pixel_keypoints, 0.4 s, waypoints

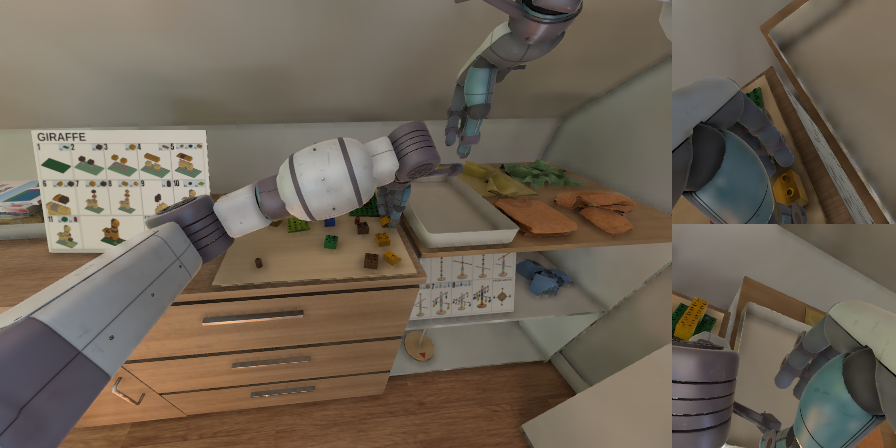R 230 -153 413, 0 81 59, 21 -58 79, 44, tips 21 26 154, 30 90 155, 5 90 154. L 156 -25 645, 0 81 59, 6 59 -80, 40, tips 22 -28 153, 30 -88 154, 6 -88 154. Base. Camera 1253, 0 -80 -59

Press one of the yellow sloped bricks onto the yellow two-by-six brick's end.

R648255499627383493618367504i500500500m500500500 L558434511554499516550483504t500500500i500499500m500500500 B500500500
